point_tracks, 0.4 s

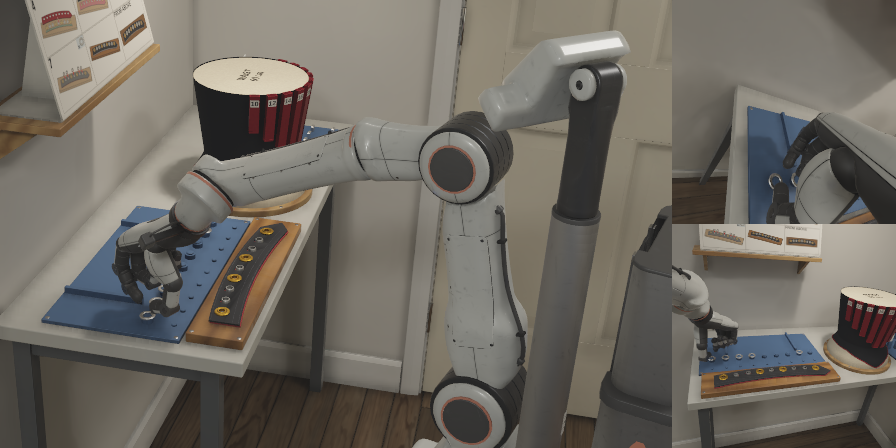R -310 137 1764, -6 89 45, -73 -35 59, 12, tips 24 43 155, 25 90 157, 9 61 105, -14 57 94, -30 55 85. Base. Camera 955, 6 -89 -45
0: (145.6, 242.1, 1.710)
1: (153.3, 310.1, 1.755)
2: (141.1, 302.5, 1.774)
3: (0.024, 0.043, 0.155)
4: (0.025, 0.090, 0.157)
5: (0.009, 0.061, 0.105)
6: (-0.014, 0.057, 0.094)
7: (-0.030, 0.055, 0.085)
base: (0.000, 0.000, 0.000)

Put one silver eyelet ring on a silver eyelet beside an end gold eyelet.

0: (145.8, 252.2, 1.718)
1: (152.6, 319.1, 1.764)
2: (142.3, 312.7, 1.780)
3: (0.024, 0.047, 0.155)
4: (0.025, 0.086, 0.157)
5: (0.009, 0.062, 0.106)
